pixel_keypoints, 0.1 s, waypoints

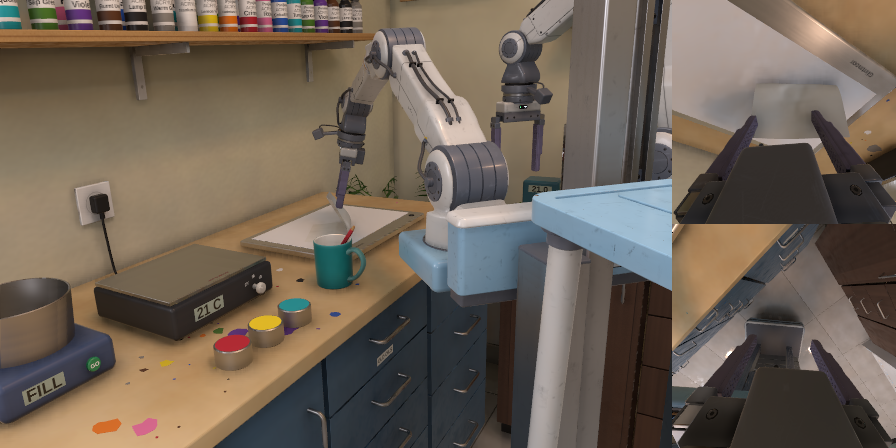R 382 -121 1205, 5 96 28, 98 -11 19, 80. L 9 -67 1446, -17 92 35, 0 36 -93, 80. Camera 450, -5 -96 -28

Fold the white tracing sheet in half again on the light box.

R680329500 L509389503499465499505451500
